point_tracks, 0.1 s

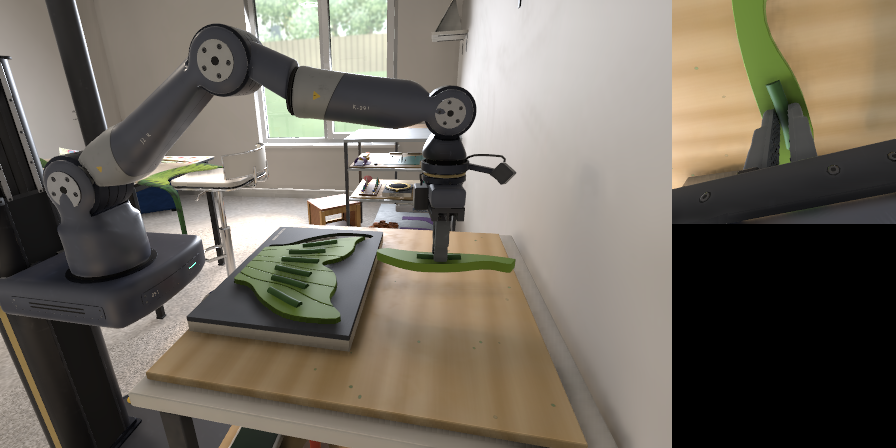R 172 45 615, 4 93 35, -12 36 -93, 12. Base. Camera 348, -4 -93 -35
0: (442.9, 179.7, 0.573)
1: (437.5, 246.3, 0.630)
2: (440.1, 254.4, 0.601)
base: (0.000, 0.000, 0.000)

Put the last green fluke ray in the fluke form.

0: (424.1, 167.1, 0.588)
1: (421.7, 234.7, 0.639)
2: (420.7, 239.2, 0.621)
